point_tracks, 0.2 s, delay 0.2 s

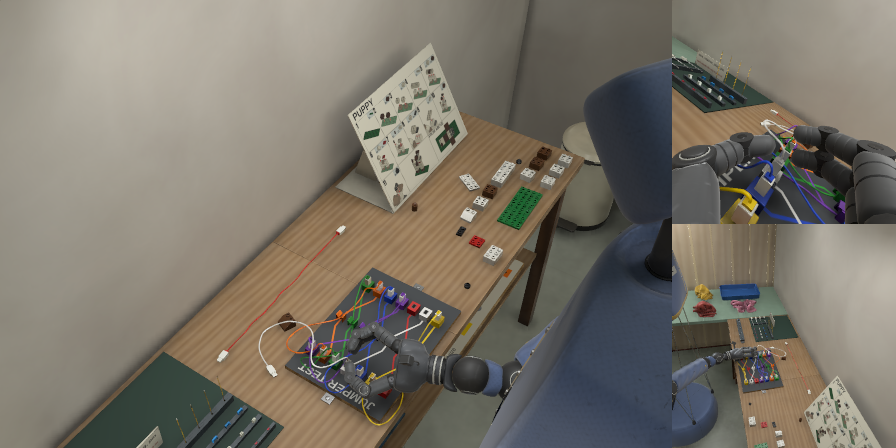R 24 283 1674, -96 -10 28, 20 -91 35, 19, tips 0 -22 159, 15 20 161, -15 20 160. Base. Camera 1445, -1 -72 -69
0: (401.4, 363.9, 1.640)
1: (344.6, 364.6, 1.667)
2: (348.1, 346.7, 1.681)
3: (0.000, -0.022, 0.159)
4: (0.015, 0.020, 0.161)
5: (-0.015, 0.020, 0.160)
base: (0.000, 0.000, 0.000)

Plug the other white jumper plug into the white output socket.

0: (400.5, 348.5, 1.587)
1: (343.6, 353.2, 1.624)
2: (344.0, 334.3, 1.623)
4: (0.015, 0.020, 0.160)
